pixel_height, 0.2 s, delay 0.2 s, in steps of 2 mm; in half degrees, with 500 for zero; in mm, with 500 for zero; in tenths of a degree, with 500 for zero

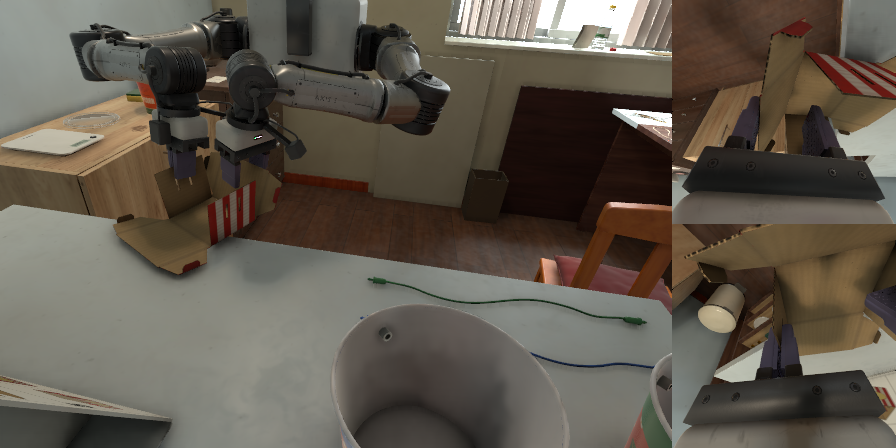R -269 303 663, -6 99 -8, 78 0 -63, 1. L -155 300 658, -16 98 14, -63 1 -78, 50. Base. Camera 1250, 2 52 85, 100 -5 0

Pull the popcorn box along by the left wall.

R187171471491499508499 L239178470500500500499 B500500500
